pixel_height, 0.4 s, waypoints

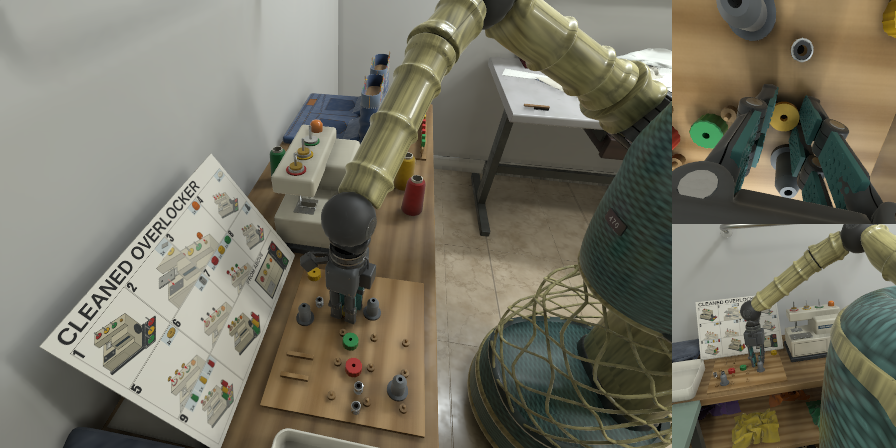R 22 598 425, 1 100 0, 39 0 92, 24. Base. Camera 617, 0 66 75, 100 0 0

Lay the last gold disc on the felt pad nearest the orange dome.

R348266105500501500498 B500500500
